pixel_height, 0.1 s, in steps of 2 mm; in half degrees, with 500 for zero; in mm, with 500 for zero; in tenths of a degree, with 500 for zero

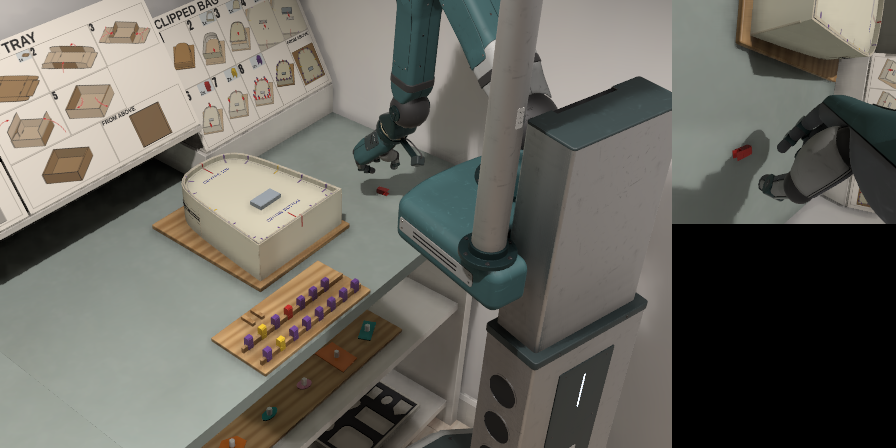R 107 1101 1653, 32 79 53, -94 31 10, 19, tips 16 23 124, 15 71 126, 7 43 74. Base. Camera 1979, 0 60 80, 100 -1 0

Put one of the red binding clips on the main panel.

R380166438491494490494t500504500i500495500m500500500
